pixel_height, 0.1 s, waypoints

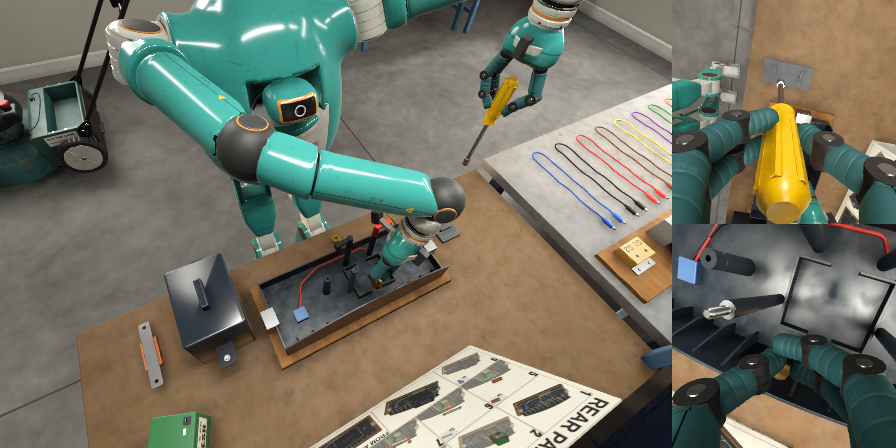R 123 626 294, -28 95 -11, 65 27 71, 0, tips 0 -7 145, 12 0 143, -12 11 146. L 331 378 534, 0 100 0, 61 0 -79, 13, tips 0 16 145, 12 -12 145, -12 -16 146. Base. Camera 742, 5 83 55, 100 -6 0

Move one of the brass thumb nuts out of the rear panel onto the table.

R377270134499500500500t500513493i500495497m500483492 L499102365499499500487t500481491i500511495m500519492 B500500500
